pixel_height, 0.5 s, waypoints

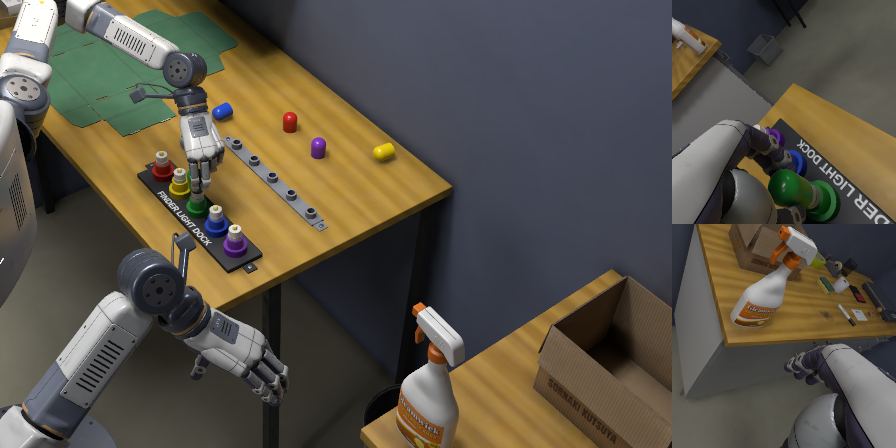R -82 1087 833, 0 100 0, 99 0 -12, 96, tips 15 -12 123, 21 106 124, 4 106 125, -13 107 122, -28 104 102. L -219 1293 1491, 1 100 0, -36 0 93, 25, tips 14 -23 124, 24 -65 125, 6 -63 125, -10 -43 56, -22 -42 51. Base. Camera 1393, 3 69 73, 100 -5 0

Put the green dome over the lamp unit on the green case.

R237377307 L196180095497501503485t502475493i498514496m500512495r500501500l500500500 B500500500
